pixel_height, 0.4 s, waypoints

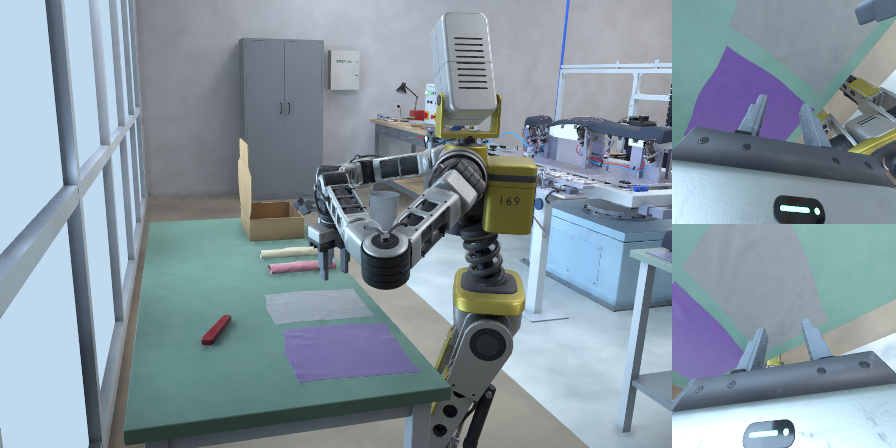R -10 458 1464, 0 100 0, 7 0 100, 48. L 3 438 1291, 2 98 18, 81 -12 58, 46. Base. Camera 580, 0 25 97, 100 -2 0

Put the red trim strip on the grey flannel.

R329255120500507500493 L328271139499505500509 B500500500
